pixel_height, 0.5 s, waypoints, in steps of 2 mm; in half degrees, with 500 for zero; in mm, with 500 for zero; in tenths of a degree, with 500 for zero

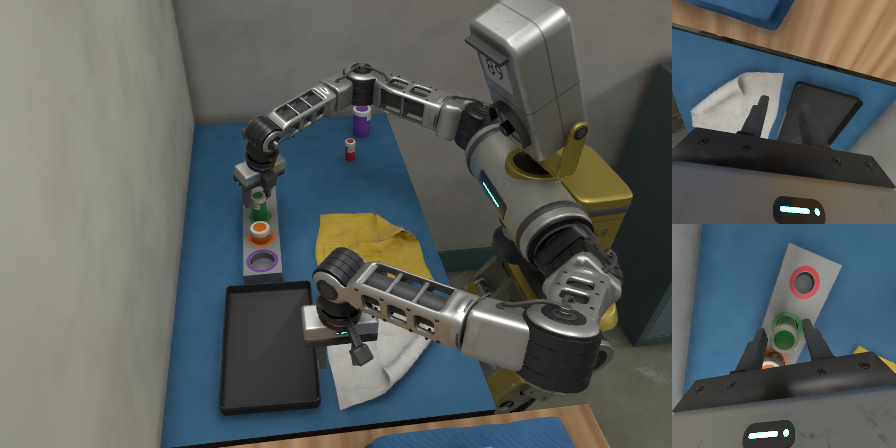R -187 859 1072, -17 96 20, 76 0 65, 49. L 6 785 559, 0 100 5, -99 0 -13, 42. Base. Camera 1724, 0 66 75, 100 0 0

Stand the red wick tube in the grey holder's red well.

R272161466496500496500 L338357469 B500500500
